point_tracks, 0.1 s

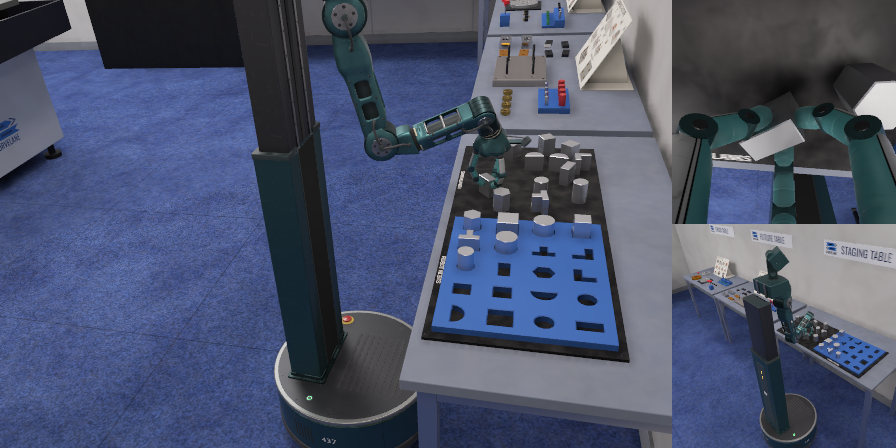R 436 -121 1740, 9 85 51, -63 45 -64, 24, tips 0 -21 151, 17 10 151, -19 11 151. Base. Camera 1708, -10 -85 -51
0: (490.8, 141.1, 1.679)
1: (492.8, 177.1, 1.755)
2: (485.5, 183.4, 1.726)
3: (0.000, -0.021, 0.151)
4: (0.017, 0.010, 0.151)
5: (-0.019, 0.011, 0.151)
base: (0.000, 0.000, 0.000)

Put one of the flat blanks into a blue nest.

0: (490.8, 137.1, 1.672)
1: (491.8, 174.4, 1.743)
2: (487.0, 178.5, 1.725)
3: (0.000, -0.006, 0.145)
4: (0.001, 0.000, 0.142)
5: (-0.001, 0.000, 0.142)
